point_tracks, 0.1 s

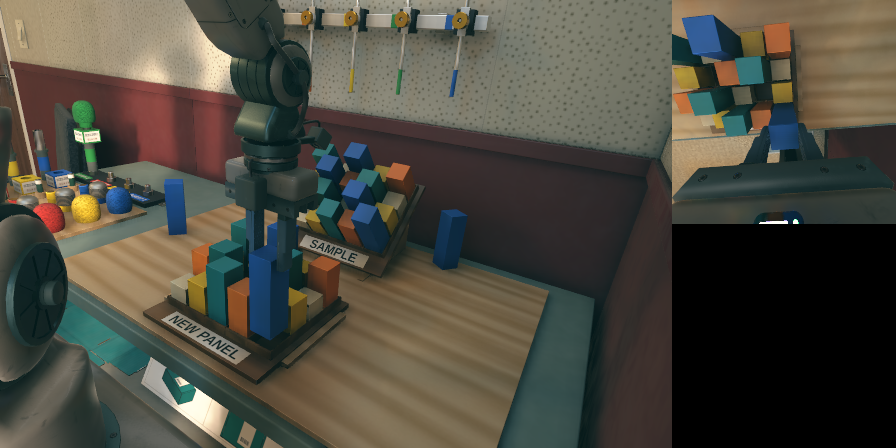R -86 41 534, -7 92 38, 83 27 -48, 37. Base. Camera 408, 7 -92 -38
0: (270.1, 164.7, 0.488)
1: (253.2, 247.8, 0.548)
2: (286.3, 261.1, 0.520)
base: (0.000, 0.000, 0.000)

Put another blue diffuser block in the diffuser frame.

0: (270.2, 180.5, 0.495)
1: (257.8, 262.5, 0.551)
2: (281.8, 272.6, 0.531)
